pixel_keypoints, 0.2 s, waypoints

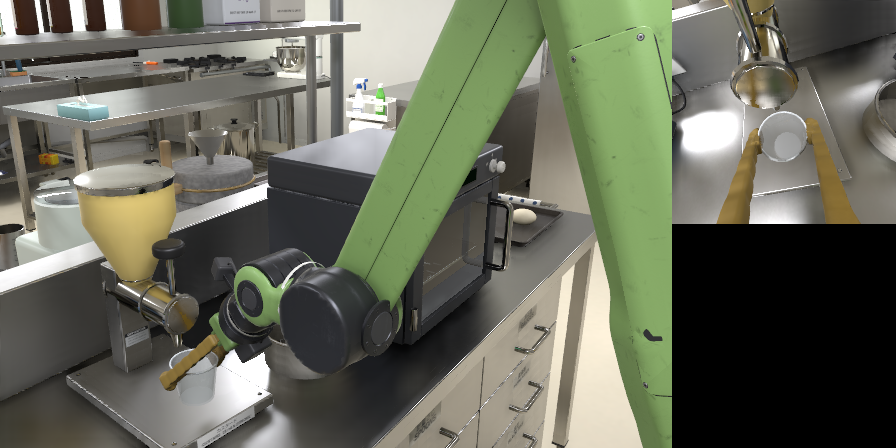R -201 203 919, -53 51 68, 66 -25 70, 64. Camera 577, 0 -94 -33

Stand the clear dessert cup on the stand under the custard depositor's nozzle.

R380653521323720521369686517
